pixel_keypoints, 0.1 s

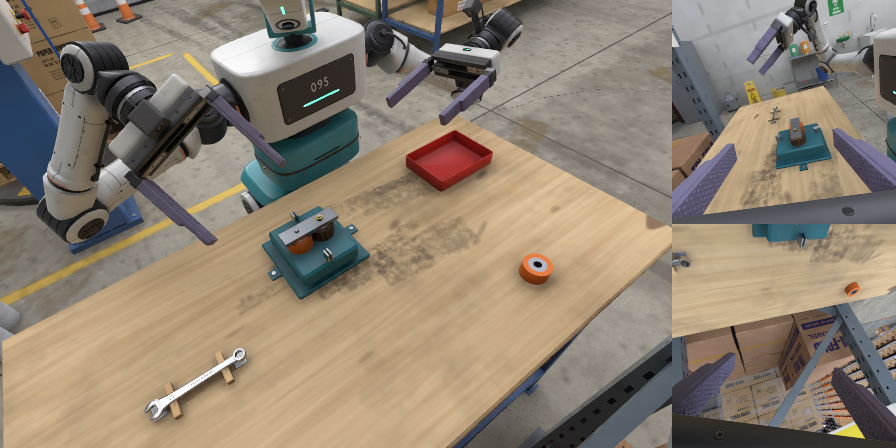R -126 -35 486, 74 67 0, 67 -74 0, 128. L 158 -226 709, -71 68 -18, -59 -45 67, 128. Camera 1488, -10 -67 -74

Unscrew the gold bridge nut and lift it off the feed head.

R361381524398523585463406535 L620270500
